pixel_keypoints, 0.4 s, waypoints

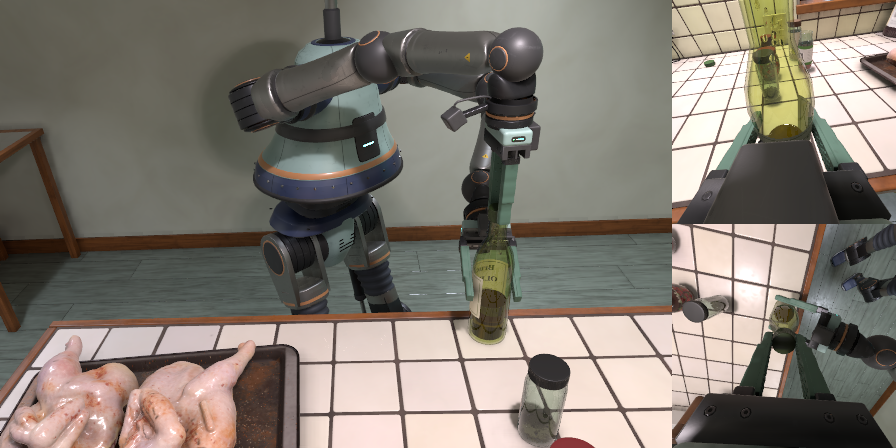R 247 -21 786, 6 87 49, -6 -48 87, 31. L 255 112 840, -8 79 -61, -99 0 12, 63. Camera 1539, -6 -87 -49

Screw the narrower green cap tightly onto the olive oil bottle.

R670368502659483524664476482 L647513499632600499678602500
